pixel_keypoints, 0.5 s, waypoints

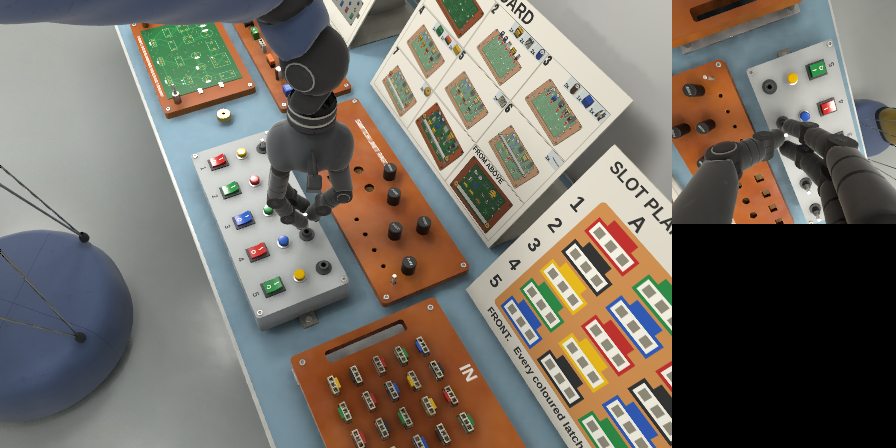R -42 -21 830, -7 60 80, -100 -3 -7, 0, tips 0 -10 176, 15 8 179, -15 5 177. Base. Camera 779, 1 -56 -83

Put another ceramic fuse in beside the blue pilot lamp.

R473394503477479503463479503t500504499i500494497m500499500 B500500500
